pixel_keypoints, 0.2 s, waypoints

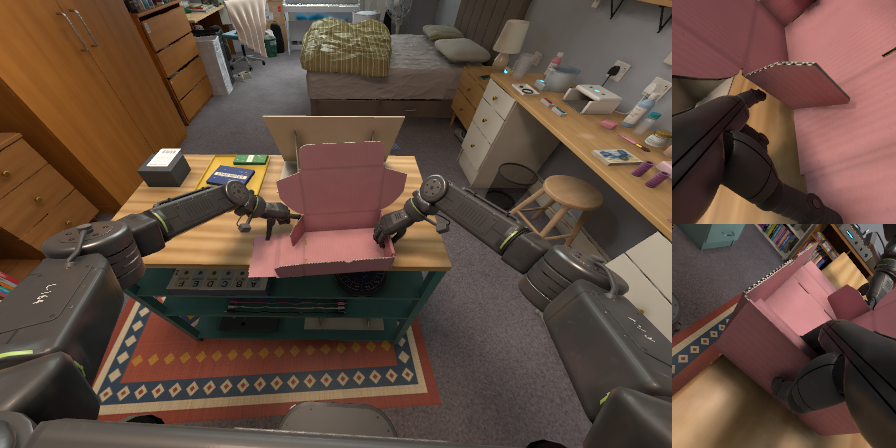R 153 56 702, 0 65 76, -99 9 -8, 4, tips 14 41 101, 18 57 104, 4 57 103, -10 57 102, -23 64 92. L -162 18 766, 6 63 77, -92 33 -19, 81, tips 25 17 99, 22 -121 81, 5 -34 54, -8 -31 50, -18 -32 46. Base. Camera 1401, 0 -65 -76

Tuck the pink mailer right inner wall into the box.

R558489515553530513548531514t500510496i499492498m500501500r500497499l500500500 L437473508435518511461504505t506488504i500500500m500501501r500500500l501500500 B500500500
